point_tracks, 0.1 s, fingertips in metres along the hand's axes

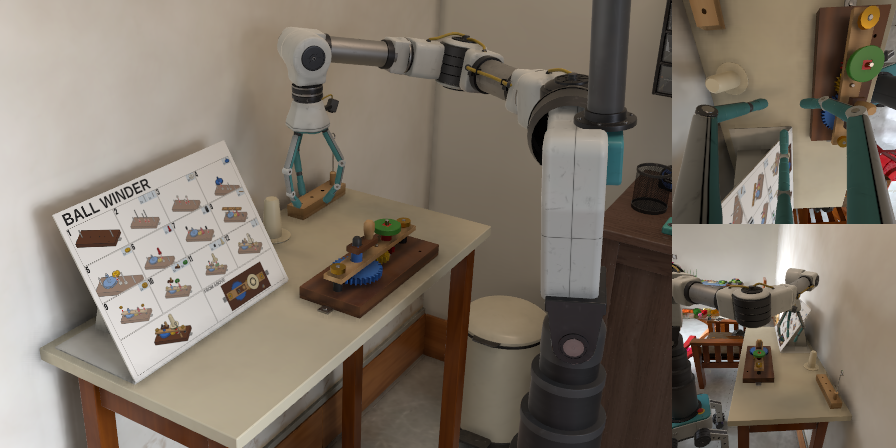R -54 -55 1820, 0 91 42, 41 38 -83, 56, tips 0 -35 199, 30 17 199, -30 17 199. Base. Camera 869, 1 -90 -43
0: (307.1, 139.0, 1.770)
1: (300.7, 189.0, 1.852)
2: (315.3, 202.6, 1.789)
3 thumb: (0.000, -0.035, 0.199)
4 index: (0.030, 0.017, 0.199)
5 middle: (-0.030, 0.017, 0.199)
base: (0.000, 0.000, 0.000)

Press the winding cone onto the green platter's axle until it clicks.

0: (285.7, 131.2, 1.825)
1: (281.0, 179.6, 1.908)
2: (292.5, 193.1, 1.844)
4 index: (0.030, 0.018, 0.199)
5 middle: (-0.030, 0.018, 0.199)
